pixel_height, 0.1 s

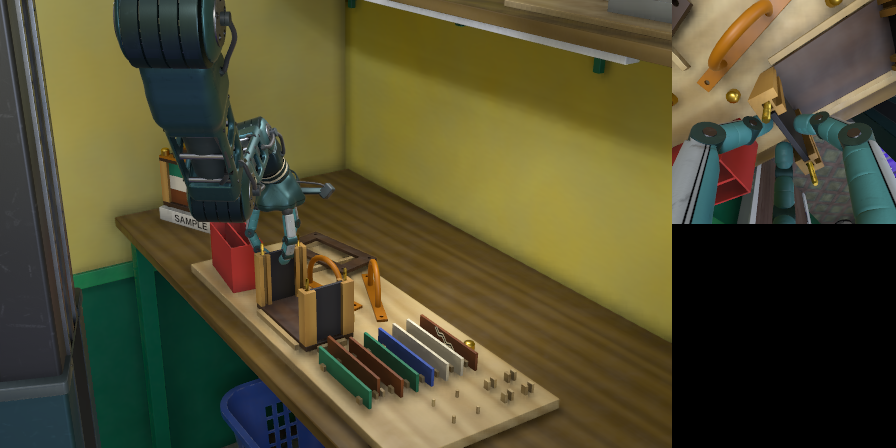R -110 688 1480, 0 100 -6, -50 -6 -86, 24, tips 0 -20 153, 18 10 152, -18 10 152. Base. Camera 813, 0 39 92, 100 1 0

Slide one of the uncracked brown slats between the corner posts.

R278249132500500500499t500500500i500500500m500500500 B500500500
